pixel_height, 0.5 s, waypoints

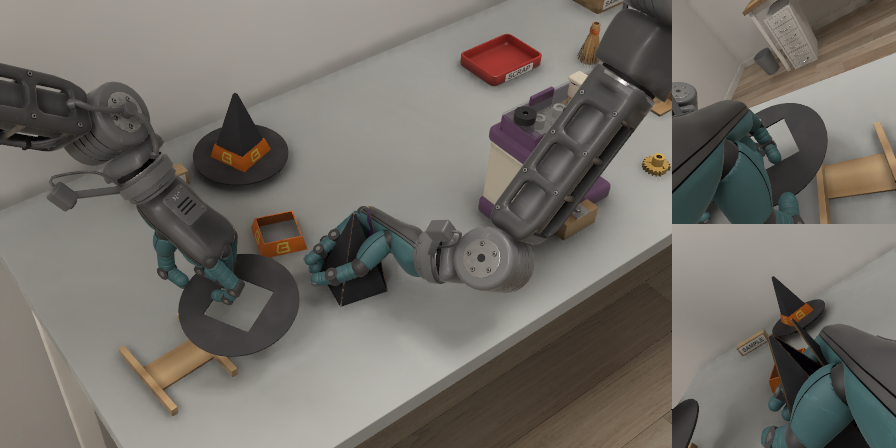R -24 789 755, -89 41 -19, -21 0 98, 14, tips 15 19 124, 21 48 125, 4 47 126, -12 86 121. L -152 762 677, 3 100 -1, -88 3 48, 20, tips 17 -22 107, 17 -70 108, 6 -44 67, -10 -42 59. Base. Camera 826, 0 69 72, 100 0 0

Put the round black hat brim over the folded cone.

R318254038500523500497t500502500i500499500m500500499r500501500 L272214132496455492497t499499499i501504499m500499499r500500501 B500500500
